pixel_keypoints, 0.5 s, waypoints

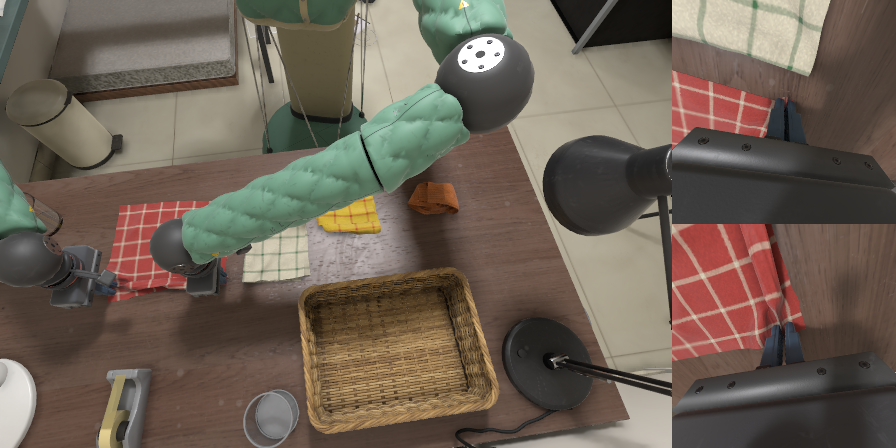R -493 139 737, 2 39 92, 9 92 -39, 6. L -252 118 742, 0 40 92, 9 91 -39, 3. Base. Camera 740, -1 -40 -92

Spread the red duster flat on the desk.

R232578498275584503272613494 L364562497384600491386570503
